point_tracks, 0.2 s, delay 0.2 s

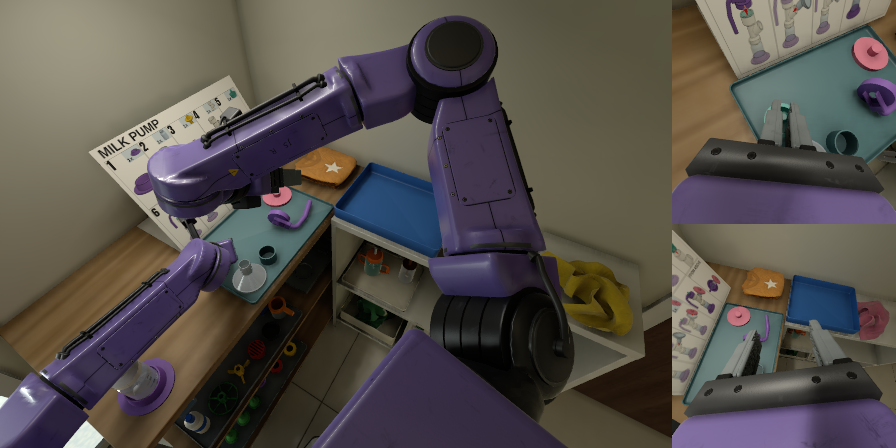R -109 -86 578, 36 -15 92, 93 2 -37, 68. L -280 63 726, -26 -4 97, 93 -27 24, 12. Base. Camera 1402, 0 -66 -76
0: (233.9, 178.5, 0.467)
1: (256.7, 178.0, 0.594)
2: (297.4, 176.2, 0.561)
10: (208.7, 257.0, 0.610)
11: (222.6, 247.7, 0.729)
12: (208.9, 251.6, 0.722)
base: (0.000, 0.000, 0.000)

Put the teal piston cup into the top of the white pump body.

0: (233.8, 178.7, 0.467)
1: (256.6, 178.1, 0.593)
2: (297.3, 176.3, 0.561)
10: (165.3, 265.0, 0.507)
11: (193.1, 251.4, 0.626)
12: (179.0, 255.3, 0.622)
